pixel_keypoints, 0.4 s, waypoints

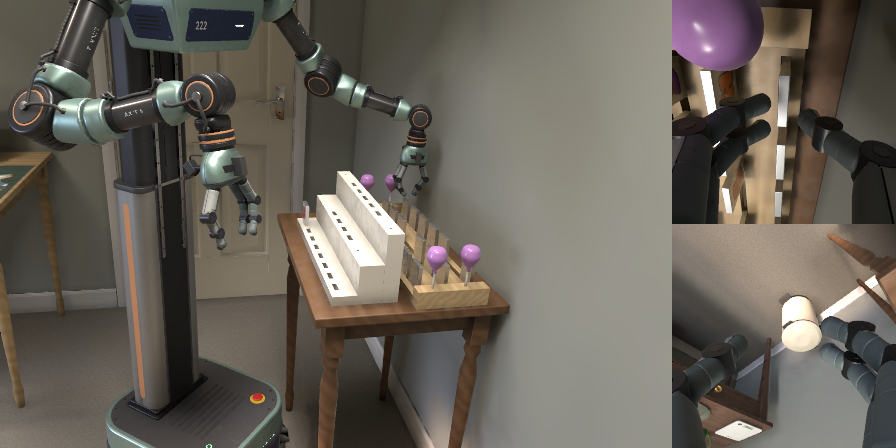R -175 16 925, 13 95 27, 45 -30 84, 56, tips 0 -37 145, 12 36 146, -12 36 146. L 232 -106 1701, -10 93 36, 97 1 24, 20, tips 0 19 145, 12 -18 147, -12 -18 147. Base. Camera 630, 6 -93 -37

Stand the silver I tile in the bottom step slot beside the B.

R385410499383524498412501502t500500500i500500500m500500500 L576398502576453502564453502t500499500i500500500m500500500 B500500500
